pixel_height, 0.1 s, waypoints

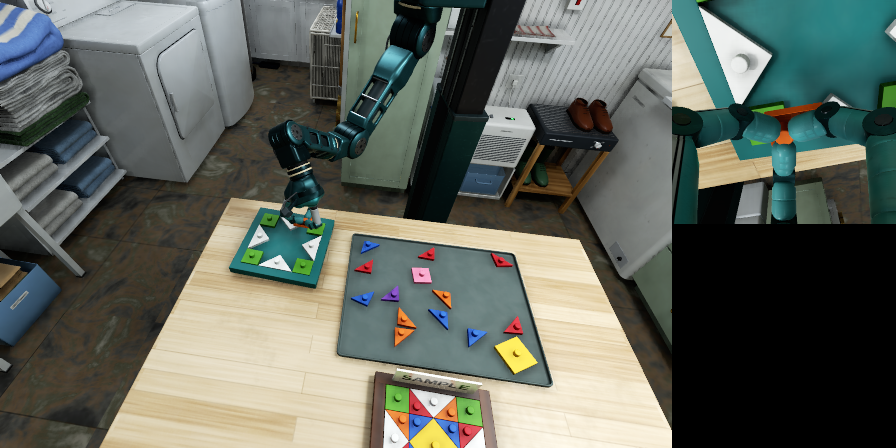R -60 665 629, 0 100 -1, -61 0 80, 9, tips 0 -12 135, 11 6 136, -11 7 135. Base. Camera 732, 3 73 69, 100 -4 0

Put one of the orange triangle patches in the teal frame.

R301222051501500500491t500511492i483490486m517490486 B500500500
